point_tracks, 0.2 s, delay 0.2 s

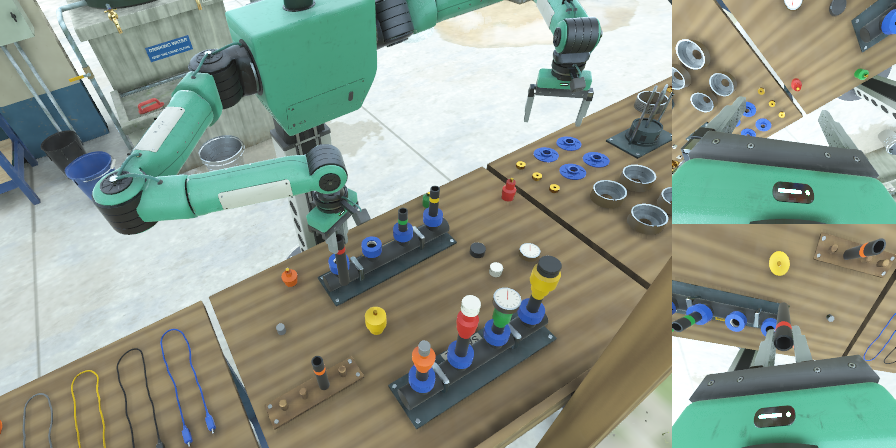R 5 41 958, 11 69 71, -63 61 -49, 24. L 544 -265 1092, 11 69 72, -95 -15 29, 108. Base. Camera 983, -11 -68 -72
0: (330.8, 202.3, 0.872)
1: (343.3, 235.6, 0.969)
2: (330.8, 248.2, 0.947)
10: (564.6, 72.8, 1.006)
11: (524.2, 115.3, 1.111)
12: (579.8, 119.6, 1.074)
base: (0.000, 0.000, 0.000)

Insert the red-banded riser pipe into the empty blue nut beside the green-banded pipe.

0: (357.1, 161.2, 0.917)
1: (364.6, 197.0, 1.014)
2: (356.5, 207.4, 0.993)
10: (564.8, 72.8, 1.006)
11: (524.3, 115.3, 1.111)
12: (580.0, 119.7, 1.074)
